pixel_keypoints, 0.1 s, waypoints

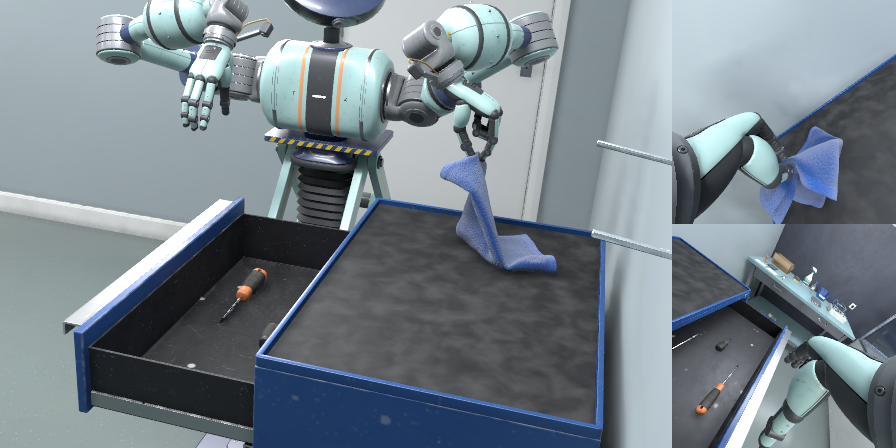R -236 -207 1634, -6 92 38, -29 35 -89, 96, tips 15 -12 123, 21 106 124, 4 106 125, -13 107 122. L 252 -125 1522, 1 93 36, -96 -10 27, 0, tips 16 -39 122, 16 -57 124, 7 -45 63, -10 -43 56. Camera 779, 6 -92 -38

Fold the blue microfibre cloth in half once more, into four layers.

R377246500389328500364349500 L612329520601424520612426520t501492497i502509497m500500500r500500500
